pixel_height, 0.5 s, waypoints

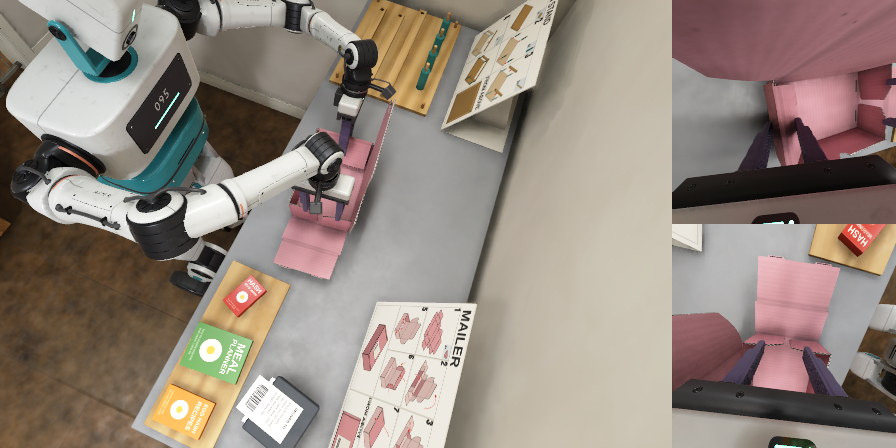R 10 873 394, 1 100 0, -96 1 29, 71. L 67 911 609, -9 95 -31, -27 -33 -91, 41. Base. Camera 959, 5 92 38, 100 -5 0

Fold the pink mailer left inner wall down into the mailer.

R321211075500500501501 L343150023536499490476 B500500500
